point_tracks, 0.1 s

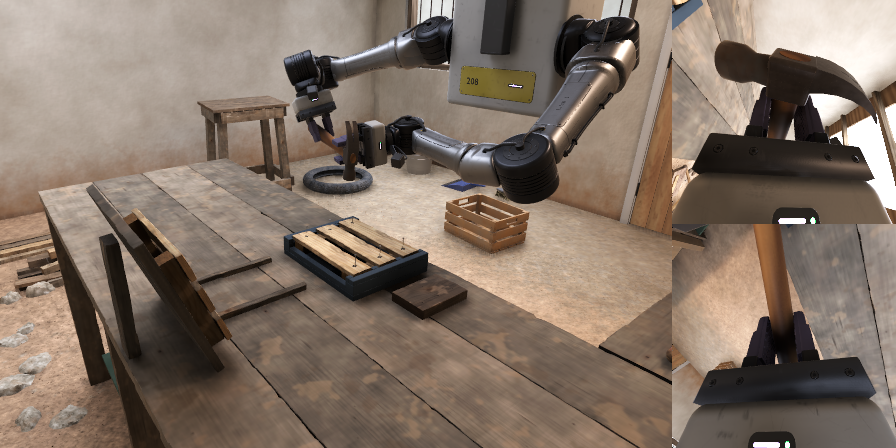R -32 -226 1240, 31 94 12, -92 33 -22, 25. L 10 -165 1102, -93 25 -26, -12 -90 -43, 30. Base. Camera 493, -1 -92 -40
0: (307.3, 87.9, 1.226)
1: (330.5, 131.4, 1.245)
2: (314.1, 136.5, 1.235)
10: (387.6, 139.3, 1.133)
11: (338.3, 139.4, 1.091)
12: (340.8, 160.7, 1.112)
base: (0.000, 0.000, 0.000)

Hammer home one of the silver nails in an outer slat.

0: (306.0, 88.4, 1.224)
1: (326.0, 132.8, 1.242)
2: (318.7, 135.4, 1.237)
10: (387.7, 138.6, 1.132)
11: (338.3, 138.7, 1.090)
12: (340.8, 159.7, 1.111)
